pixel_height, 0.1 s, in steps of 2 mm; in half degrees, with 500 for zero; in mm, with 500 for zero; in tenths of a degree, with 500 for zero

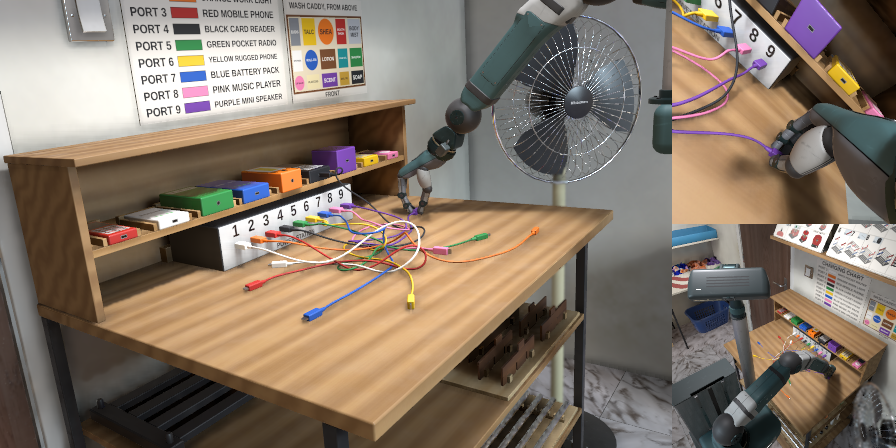R 156 323 1333, -3 100 -3, -81 -1 59, 6, tips 15 35 124, 24 54 125, 7 56 125. Base. Camera 1117, -2 25 97, 100 8 0

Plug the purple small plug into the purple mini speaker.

R414208397500500500494t501511497i499495498m499495498 B500500500
